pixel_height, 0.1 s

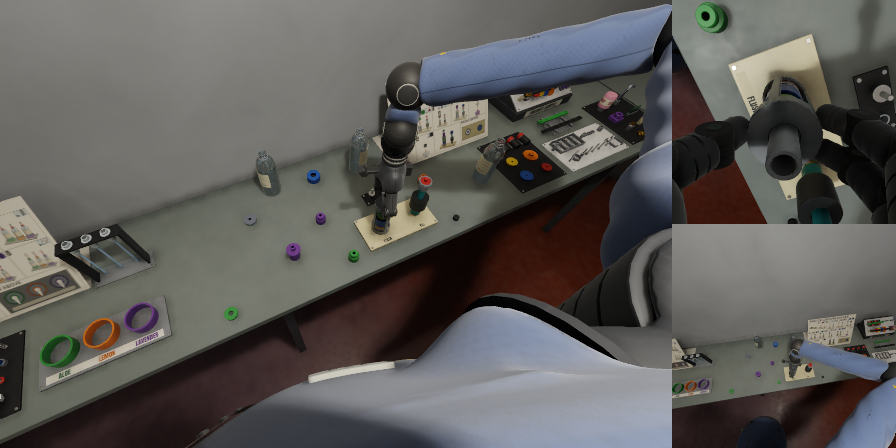R 139 742 553, 0 100 0, -5 0 100, 49, tips 0 -37 176, 15 34 178, -15 35 178. Base. Head -21 57. Camera 890, 0 84 54, 100 0 0

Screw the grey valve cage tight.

R384202148500499500501t500499500i500501500m500501500 B500500500 E501500
